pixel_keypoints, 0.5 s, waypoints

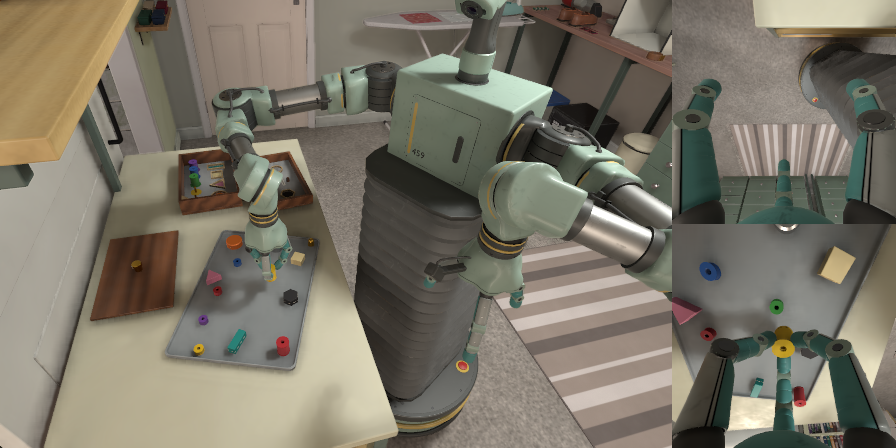R -155 101 924, -3 75 66, 89 32 -32, 21, tips 0 -19 146, 15 9 146, -17 10 146. L 220 140 643, -3 75 66, -69 -49 53, 142, tips 0 82 147, 71 -41 147, -71 -41 147. Base. Camera 764, 3 -75 -66

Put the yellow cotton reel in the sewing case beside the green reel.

R387426603390482592399487597t500510495i487492493m513492493 L653550501593584501679674501 B500500500
